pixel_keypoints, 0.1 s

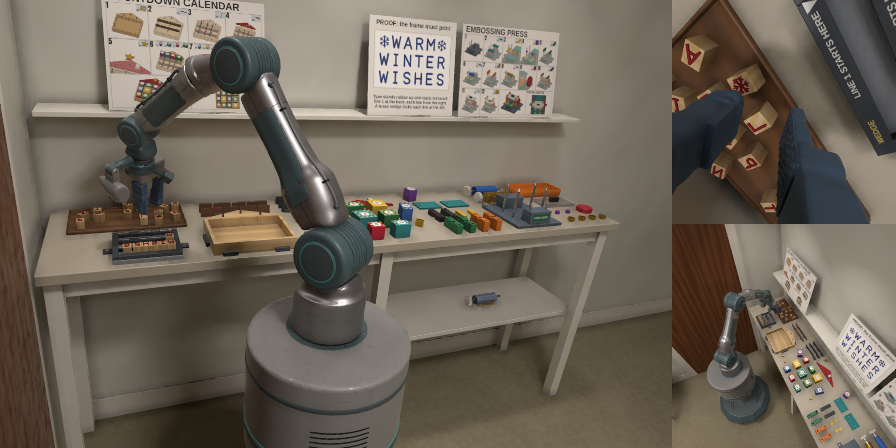R -518 -43 1385, -19 74 64, -49 49 -72, 31. Base. Camera 609, 9 -92 -38

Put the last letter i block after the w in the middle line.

R307423515318463520311481522 B500500500
